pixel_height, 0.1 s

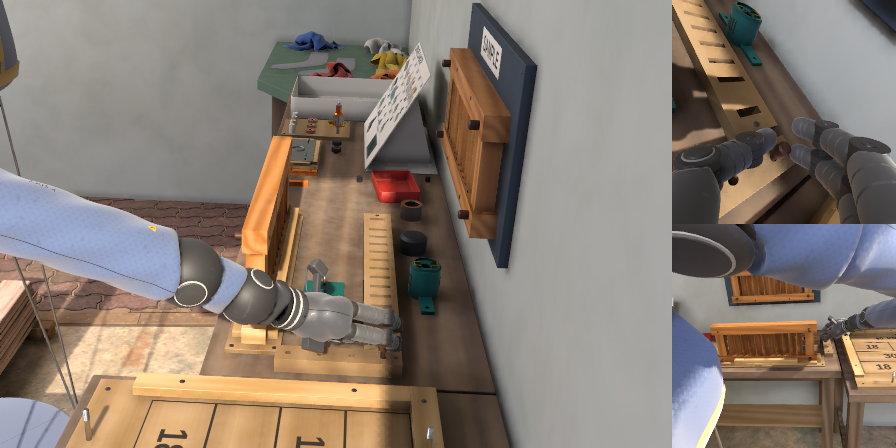R 97 657 1042, 74 50 45, 67 -47 -58, 14, tips 0 -19 177, 15 17 178, -15 17 178. Base. Camera 698, 2 41 91, 100 -4 0

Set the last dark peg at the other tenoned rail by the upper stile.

R380337039500500500490t500505500i500494500m500494500 B500500500
